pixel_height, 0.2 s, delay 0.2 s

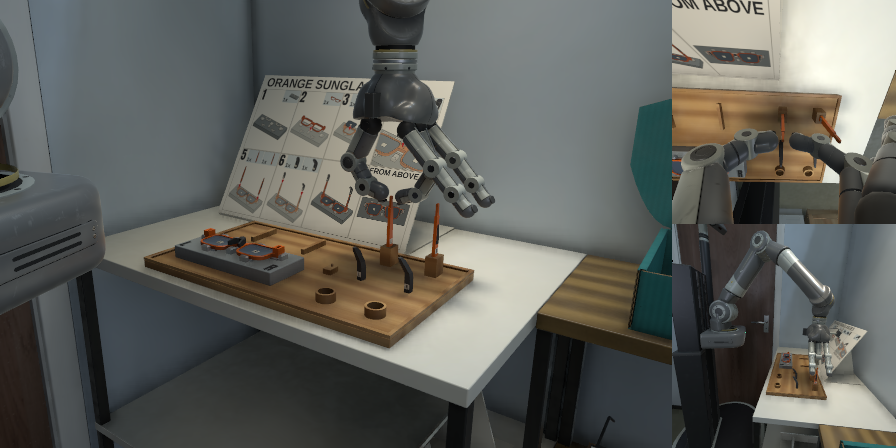R 81 196 774, 1 100 -1, 82 -2 -58, 13, tips 0 -19 158, 30 125 157, 0 17 160, -30 125 157. Camera 305, 0 29 96, 100 -1 0

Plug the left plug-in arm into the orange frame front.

R390205101500500500499t500501500i500500500m500500500r500500500
